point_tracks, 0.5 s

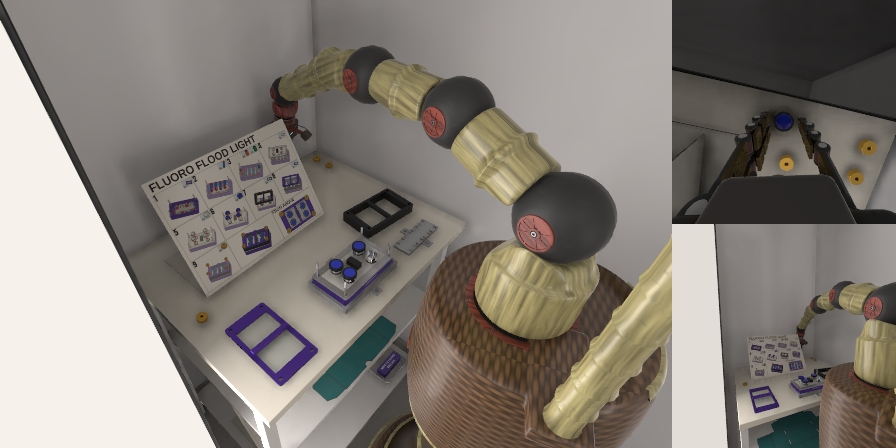R -177 -180 1335, -12 71 69, 44 -59 68, 45. Base. Camera 775, 0 -75 -66
0: (282.8, 137.8, 1.252)
1: (276.5, 173.7, 1.313)
2: (287.0, 164.0, 1.357)
base: (0.000, 0.000, 0.000)

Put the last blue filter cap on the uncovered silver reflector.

0: (283.0, 140.6, 1.257)
1: (278.1, 174.7, 1.325)
2: (285.7, 167.5, 1.357)
